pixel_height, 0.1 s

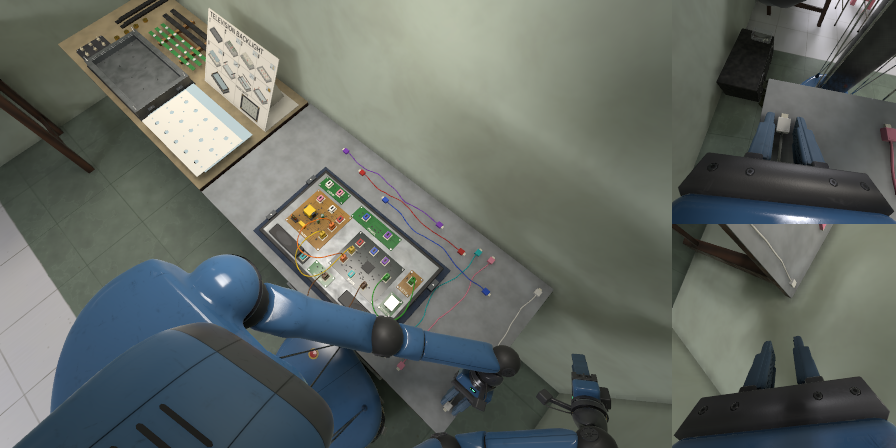R 572 1000 21, 37 59 72, -22 -69 68, 28. L 266 1135 -82, -49 71 -50, -71 0 70, 28. Base. Camera 1155, -5 92 39, 100 6 0

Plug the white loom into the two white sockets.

R578363156 L449403017500500500500 B500500500
